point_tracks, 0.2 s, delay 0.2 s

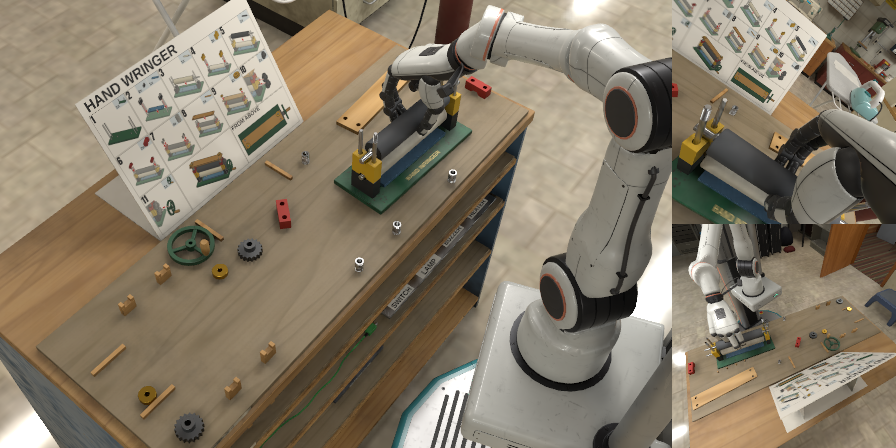R 147 -206 1515, -2 63 78, -75 -52 40, 37, tips 22 37 176, 33 96 178, 9 96 178, -15 61 79, -31 60 72. Camera 1172, 1 -63 -78
0: (415.8, 70.4, 1.422)
1: (421.2, 125.0, 1.504)
2: (398.3, 111.4, 1.527)
3: (0.022, 0.037, 0.176)
4: (0.033, 0.096, 0.178)
5: (0.009, 0.096, 0.178)
6: (-0.015, 0.061, 0.079)
7: (-0.031, 0.060, 0.072)

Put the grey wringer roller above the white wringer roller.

0: (416.1, 69.5, 1.420)
1: (422.2, 124.5, 1.501)
2: (397.9, 110.1, 1.525)
3: (0.022, 0.035, 0.177)
4: (0.033, 0.098, 0.178)
5: (0.009, 0.098, 0.178)
7: (-0.031, 0.060, 0.073)
